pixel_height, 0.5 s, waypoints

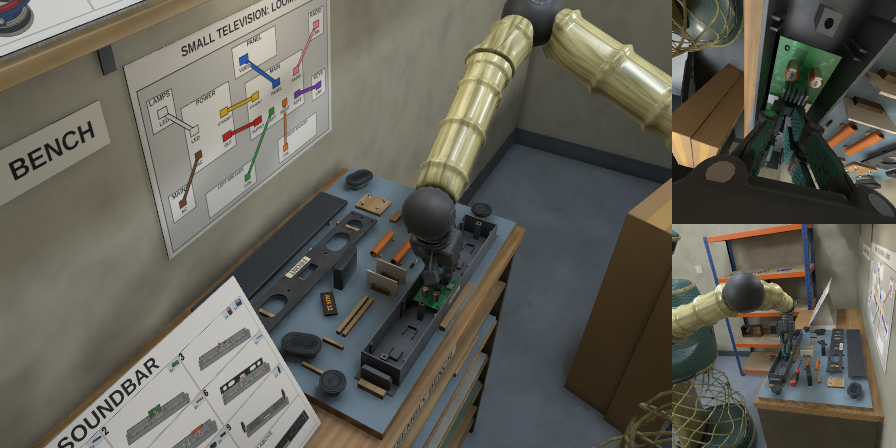R 206 819 885, 25 89 38, -85 2 53, 12. Base. Camera 897, 0 62 78, 100 1 0

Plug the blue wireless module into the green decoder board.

R443268075500500500515 B500500500
